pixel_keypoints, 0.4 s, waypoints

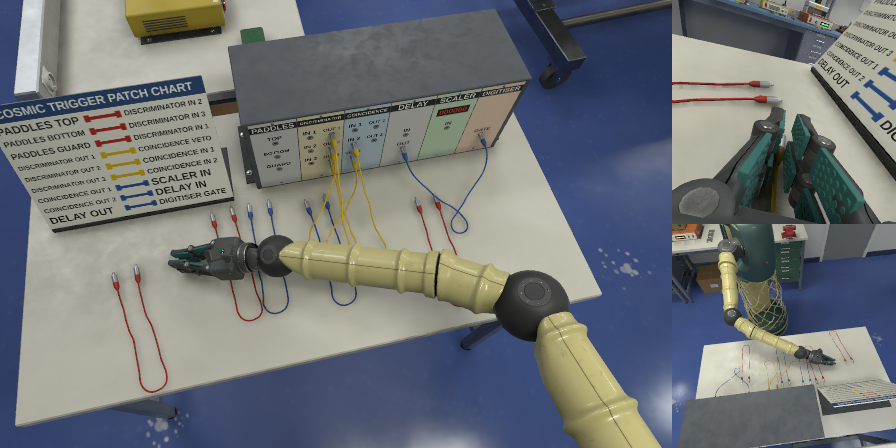R -337 82 1012, -95 7 32, 8 -90 44, 11. Camera 989, 2 -44 -90

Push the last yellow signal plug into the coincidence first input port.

R433523409385507435391495430
